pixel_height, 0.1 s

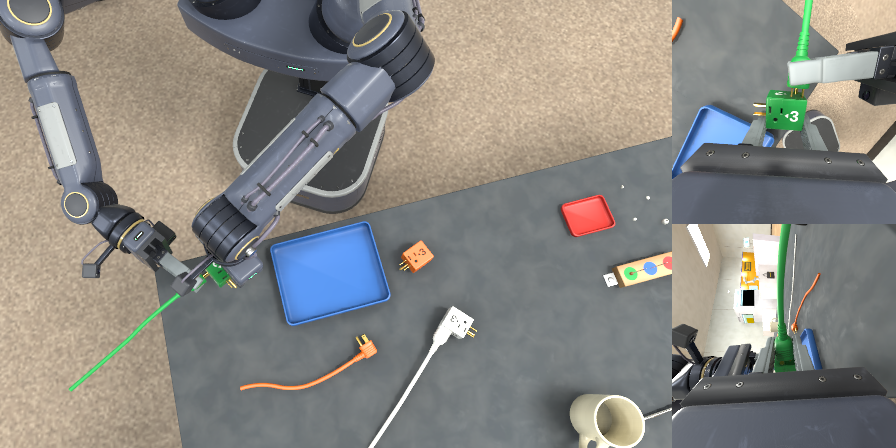R -246 820 146, 79 18 -58, -21 98 1, 24. L -191 833 184, -19 98 1, -66 -14 74, 44. Camera 936, -1 96 29, 100 1 0

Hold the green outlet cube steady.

R197279115500499500476 L228263104499499501490
